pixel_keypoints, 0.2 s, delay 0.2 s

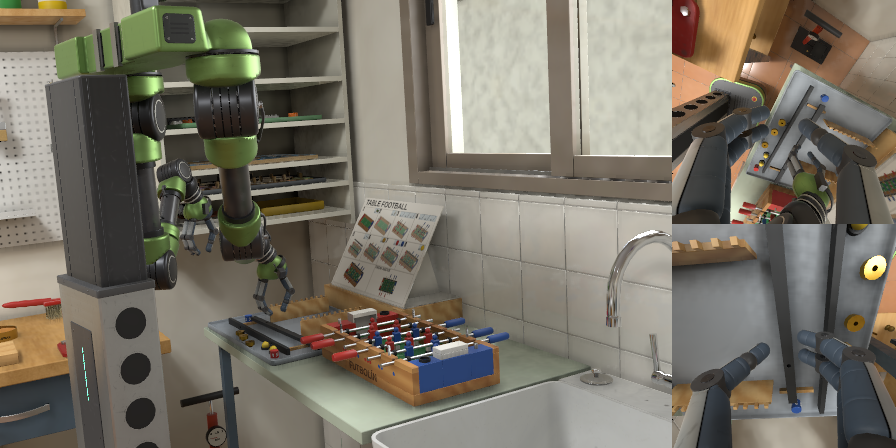R -172 240 2143, 8 99 13, -86 13 -50, 30, tips 0 -24 145, 12 23 146, -12 23 146. L -391 71 2189, 7 99 13, 65 -15 74, 32, tips 0 25 145, 12 -24 147, -12 -24 147. Base. Camera 589, -7 -99 -13

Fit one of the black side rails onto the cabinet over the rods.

R434570504446629504430634504t500500500i500499500m500500500 L362474500372533498360537501t500500500i500500500m500500500 B500500500
